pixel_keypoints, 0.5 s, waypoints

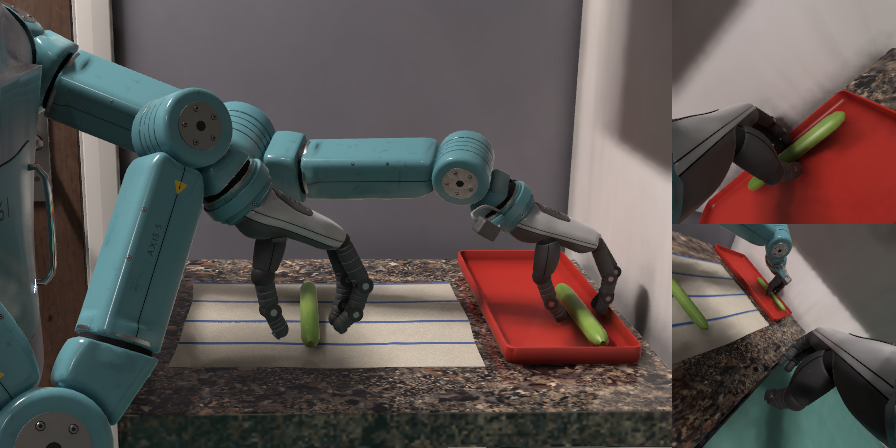R -25 90 979, 5 96 29, 96 -13 26, 41, tips 15 19 124, 21 75 125, 4 74 125. L 291 98 1239, 21 94 28, -97 22 -2, 33, tips 15 -23 124, 21 -70 125, 4 -71 125. Base. Camera 518, 1 -96 -27

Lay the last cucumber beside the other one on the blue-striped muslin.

R465458500439649499505632501t500500500i500500500m500501500 L726485501725630501755620501t500494500i500510500m500510500 B500500500
